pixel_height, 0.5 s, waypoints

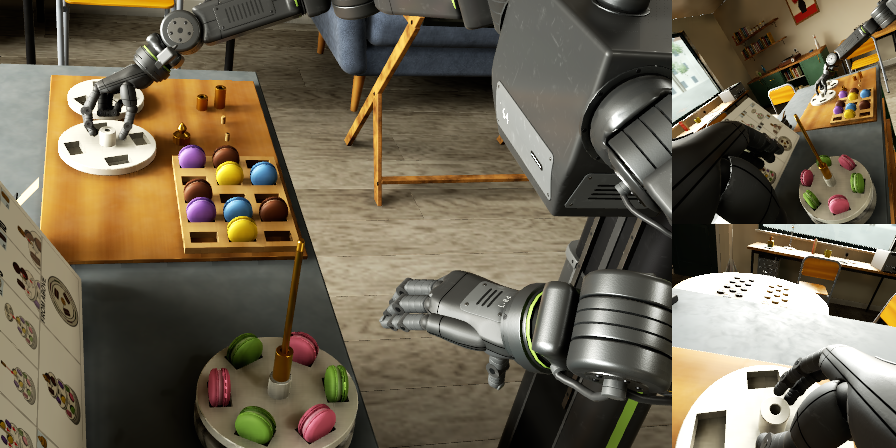R -265 760 1282, -2 87 -50, -100 0 5, 34, tips 13 16 105, 20 63 105, 5 63 106, -8 34 55, -18 33 50. L 174 506 574, -4 93 36, 78 25 -57, 81, tips 13 10 103, 18 -89 104, 3 -90 105, -11 -90 102, -24 -88 86. Base. Camera 804, 8 57 82, 99 -14 0

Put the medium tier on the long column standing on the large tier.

R107132042500500500489t500506500i500496501m500494500r500500500l501499499 L451339298 B500500500
